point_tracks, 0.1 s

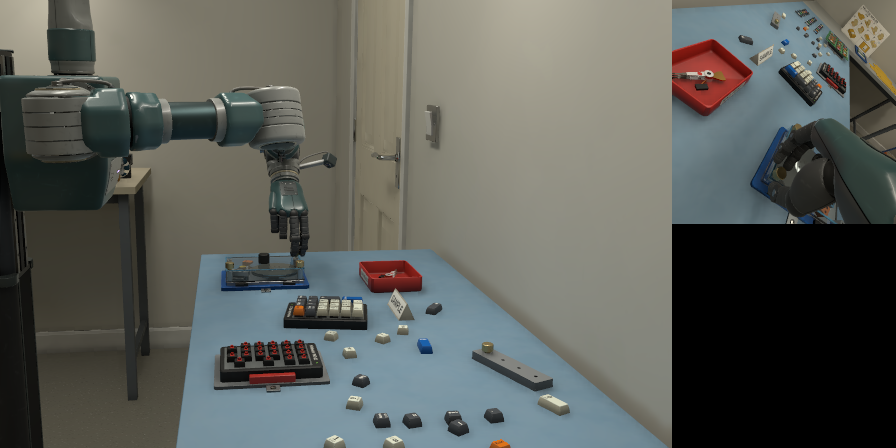R -81 49 1484, -1 98 19, 21 19 -96, 21, tips 15 29 124, 24 65 125, 6 65 125, -10 41 65, -21 38 59. Base. Camera 1246, 1 -98 -20
0: (295.1, 188.7, 1.461)
1: (293.8, 244.6, 1.504)
2: (296.9, 249.1, 1.464)
3: (0.015, 0.029, 0.124)
4: (0.024, 0.065, 0.125)
5: (0.006, 0.065, 0.125)
6: (-0.010, 0.041, 0.065)
7: (-0.021, 0.038, 0.059)
base: (0.000, 0.000, 0.000)

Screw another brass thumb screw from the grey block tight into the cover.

0: (294.6, 188.4, 1.460)
1: (289.2, 244.7, 1.500)
2: (300.5, 248.4, 1.468)
6: (-0.010, 0.040, 0.066)
7: (-0.021, 0.039, 0.059)
